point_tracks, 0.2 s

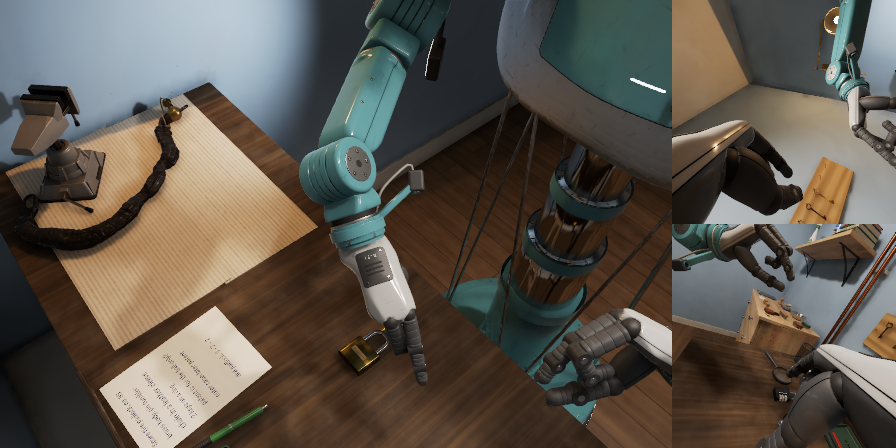R 90 138 699, 32 71 63, 12 63 -77, 72, tips 15 -12 123, 16 105 124, 6 44 74. L 202 147 524, -88 47 11, 47 78 42, 5, tips 15 -32 125, 16 -61 125, 6 -44 74. Camera 808, 0 -64 -77
0: (382.8, 271.8, 0.623)
1: (400.5, 307.8, 0.734)
2: (417.0, 366.3, 0.664)
3: (0.015, -0.012, 0.123)
4: (0.016, 0.105, 0.124)
5: (0.006, 0.044, 0.074)
10: (676.9, 324.7, 0.511)
11: (558.0, 391.5, 0.529)
12: (549.7, 373.8, 0.519)
13: (0.015, -0.032, 0.125)
14: (0.016, -0.061, 0.125)
15: (0.006, -0.044, 0.074)

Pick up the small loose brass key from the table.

0: (381.6, 282.5, 0.639)
1: (399.1, 316.0, 0.750)
2: (415.1, 374.1, 0.680)
4: (0.016, 0.106, 0.124)
10: (665.9, 336.4, 0.528)
11: (551.1, 400.9, 0.547)
12: (542.9, 383.7, 0.536)
13: (0.016, -0.033, 0.125)
14: (0.015, -0.061, 0.126)
15: (0.006, -0.043, 0.074)
